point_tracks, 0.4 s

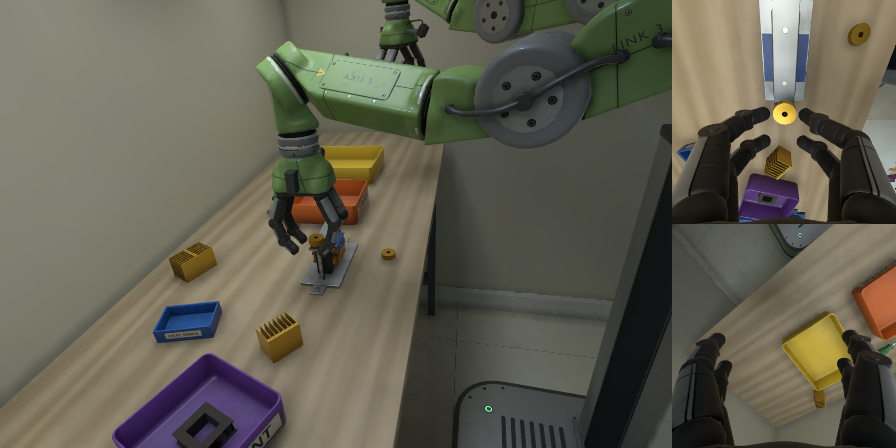R 161 -352 1018, 11 87 48, -77 38 -51, 126, tips 18 -74 147, 18 74 147, -18 74 147, -18 -74 147. L -40 29 657, 9 90 43, 95 5 -30, 31, tips 18 24 147, 18 -24 146, -18 -24 146, -18 24 146. Base. Camera 435, -11 -87 -49
0: (397.0, 31.5, 0.960)
1: (418.1, 77.9, 1.055)
2: (377.9, 89.8, 0.981)
3: (0.018, -0.074, 0.147)
4: (0.018, 0.074, 0.147)
5: (-0.018, 0.074, 0.147)
6: (-0.018, -0.074, 0.147)
10: (301.5, 170.6, 0.605)
11: (325.5, 241.9, 0.649)
12: (296.2, 239.9, 0.664)
13: (0.018, 0.024, 0.147)
14: (0.018, -0.024, 0.146)
15: (-0.018, -0.024, 0.146)
16: (-0.018, 0.024, 0.146)
base: (0.000, 0.000, 0.000)

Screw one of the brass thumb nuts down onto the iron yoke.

0: (396.9, 31.5, 0.961)
1: (418.1, 78.0, 1.055)
2: (377.9, 89.8, 0.981)
10: (308.0, 170.5, 0.607)
11: (333.7, 233.9, 0.671)
12: (308.3, 246.1, 0.647)
13: (0.018, 0.024, 0.146)
16: (-0.018, 0.023, 0.146)
